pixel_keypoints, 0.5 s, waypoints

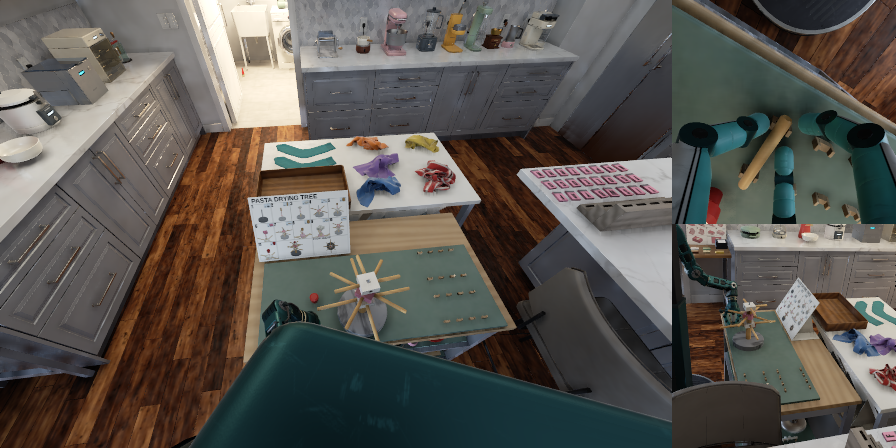R -101 402 889, 0 64 77, -99 9 -7, 31, tips 0 -24 153, 21 12 152, -20 11 153. Base. Head -75 50. Camera 975, 0 -64 -77

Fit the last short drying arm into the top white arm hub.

R468648500477662500466665501t500502500i494497500m507496499 B500500500
